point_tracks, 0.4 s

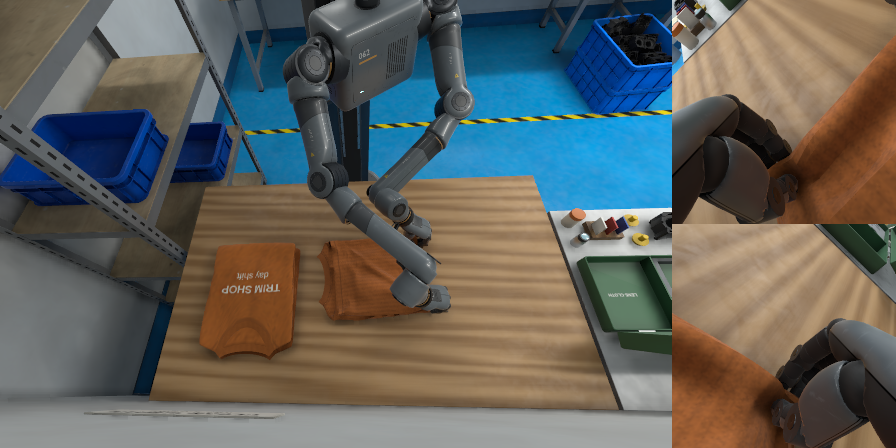R 276 232 917, -1 48 88, 100 -3 3, 1, tips 17 43 119, 25 60 124, 6 62 123, -14 58 121. L 256 62 1013, -1 48 88, -99 -10 4, 3, tips 18 -44 120, 25 -63 124, 6 -64 124, -14 -60 121. Base. Camera 957, -8 -48 -87
0: (439.0, 288.2, 0.811)
1: (423.0, 299.9, 0.916)
2: (430.0, 299.6, 0.917)
3: (0.017, 0.043, 0.119)
4: (0.025, 0.060, 0.124)
5: (0.006, 0.062, 0.123)
6: (-0.014, 0.058, 0.121)
10: (421.3, 224.7, 0.908)
11: (408.4, 241.3, 1.014)
12: (415.3, 242.0, 1.013)
13: (0.018, -0.044, 0.120)
14: (0.025, -0.063, 0.124)
15: (0.006, -0.064, 0.124)
16: (-0.014, -0.060, 0.121)
base: (0.000, 0.000, 0.000)

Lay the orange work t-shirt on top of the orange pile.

0: (436.1, 288.9, 0.814)
1: (420.6, 300.4, 0.919)
2: (427.2, 300.2, 0.920)
3: (0.022, 0.070, 0.105)
4: (0.023, 0.037, 0.114)
5: (0.006, 0.050, 0.119)
6: (-0.013, 0.055, 0.121)
10: (419.1, 225.1, 0.910)
11: (406.9, 241.6, 1.016)
12: (412.9, 242.2, 1.016)
13: (0.022, -0.070, 0.105)
14: (0.023, -0.040, 0.115)
15: (0.006, -0.051, 0.119)
16: (-0.014, -0.058, 0.121)
